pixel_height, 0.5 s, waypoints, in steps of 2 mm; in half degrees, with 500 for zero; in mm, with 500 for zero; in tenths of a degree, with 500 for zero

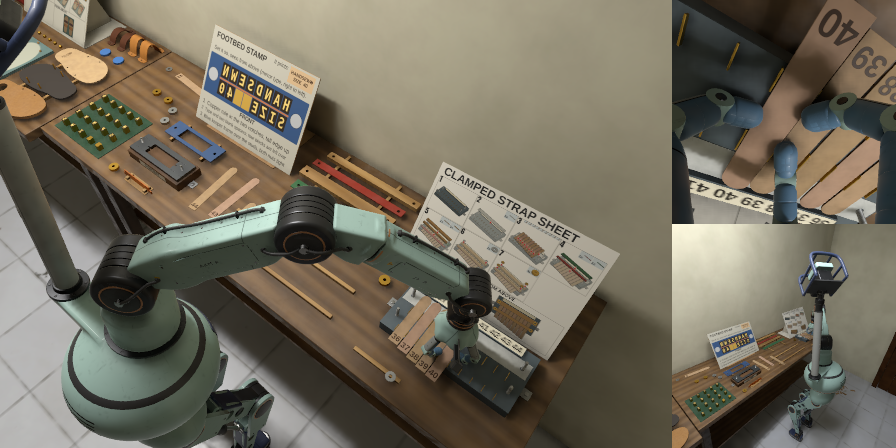R 254 1100 495, -1 100 0, -77 -1 64, 29, tips 0 -25 133, 18 12 132, -17 11 132. Base. Camera 1954, 0 79 61, 100 0 0

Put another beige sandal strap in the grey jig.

R446348427500500500510t500495500i507503501m491503501 B500500500
